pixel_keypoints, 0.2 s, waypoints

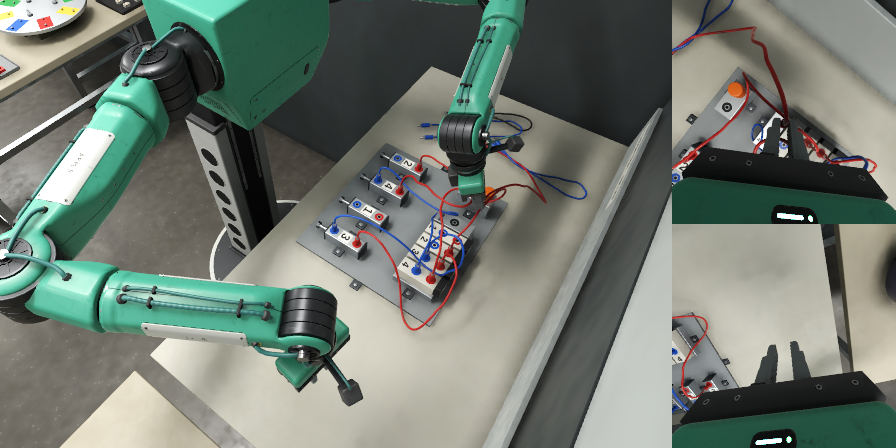R -31 242 736, 2 57 82, -69 61 -40, 20. L 317 -52 981, 39 56 73, -14 82 -55, 11. Base. Camera 956, -1 -57 -82

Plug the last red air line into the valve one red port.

R476678500 L609435531627493518628483511 B500500500
